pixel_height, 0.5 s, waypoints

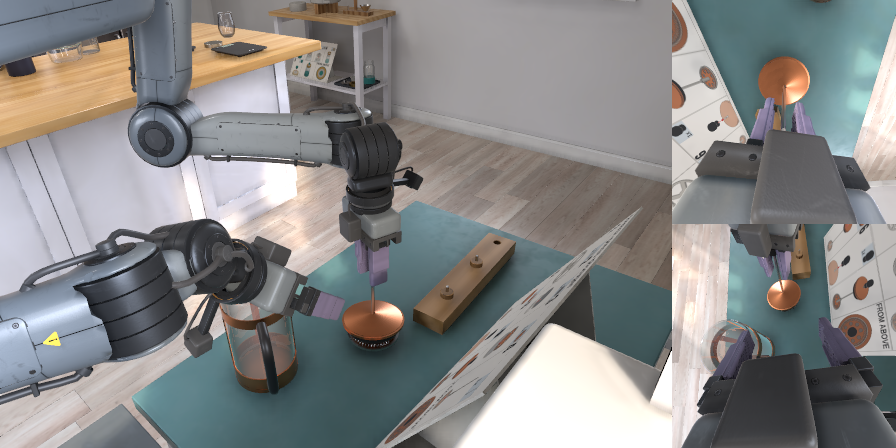R -67 422 508, 43 70 57, 80 0 -60, 94. L 31 492 639, 0 100 0, -46 0 89, 28. Base. Camera 636, -3 53 85, 100 6 0

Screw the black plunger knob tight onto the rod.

R301292214 L370270144500500500515 B500500500
